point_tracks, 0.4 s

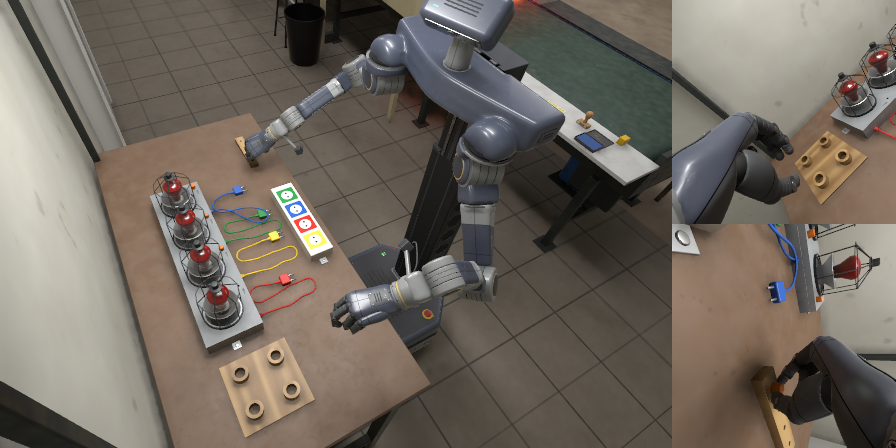R -317 -254 1566, -47 19 86, -68 54 -49, 1, tips 15 35 124, 16 59 125, 6 44 64, -10 41 57, -21 41 52. L 25 210 910, -39 62 68, 90 10 43, 25, tips 15 -27 125, 24 -66 125, 6 -67 125, -10 -40 66, -21 -39 59. Base. Camera 1117, 6 -62 -78
0: (261.3, 144.9, 1.462)
1: (253.6, 154.8, 1.571)
2: (249.1, 157.4, 1.561)
3: (0.015, 0.035, 0.124)
4: (0.016, 0.059, 0.125)
5: (0.006, 0.044, 0.064)
6: (-0.010, 0.041, 0.057)
7: (-0.021, 0.041, 0.052)
10: (370.7, 290.3, 0.829)
11: (355.1, 318.3, 0.919)
12: (337.1, 318.4, 0.900)
13: (0.015, -0.027, 0.125)
14: (0.024, -0.066, 0.125)
15: (0.006, -0.067, 0.125)
16: (-0.010, -0.040, 0.066)
17: (-0.021, -0.039, 0.059)
base: (0.000, 0.000, 0.000)

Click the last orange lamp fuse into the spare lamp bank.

0: (261.0, 142.1, 1.449)
1: (253.0, 152.4, 1.557)
2: (248.8, 154.9, 1.547)
3: (0.016, 0.047, 0.119)
4: (0.018, 0.048, 0.120)
5: (0.007, 0.045, 0.063)
6: (-0.010, 0.043, 0.056)
7: (-0.021, 0.042, 0.050)
10: (370.7, 290.2, 0.829)
11: (355.2, 318.2, 0.920)
12: (337.0, 318.3, 0.900)
16: (-0.010, -0.040, 0.065)
17: (-0.020, -0.039, 0.059)
